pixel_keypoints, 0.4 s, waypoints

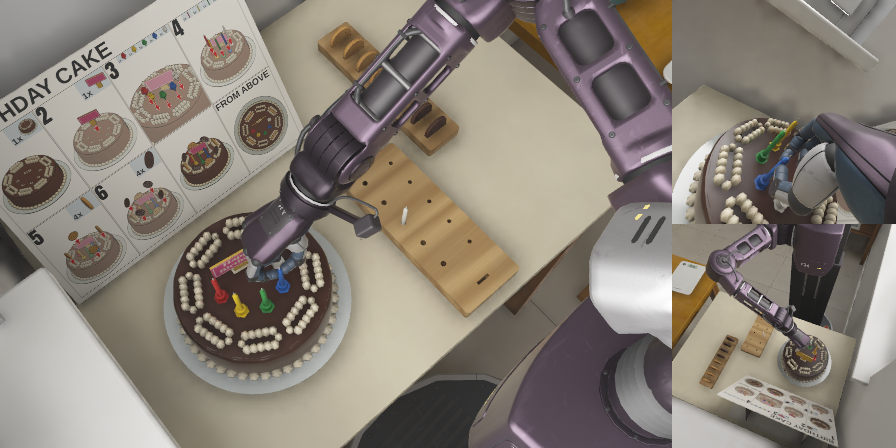R -71 61 896, 3 55 83, -89 39 -23, 0, tips 15 31 90, 16 46 91, 6 37 54, -8 36 49, -18 35 44. Base. Camera 991, -1 -40 -92

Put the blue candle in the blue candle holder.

R432492500451567501433578500t500496500i499504500m500500500r500500500l500500500 B500500500
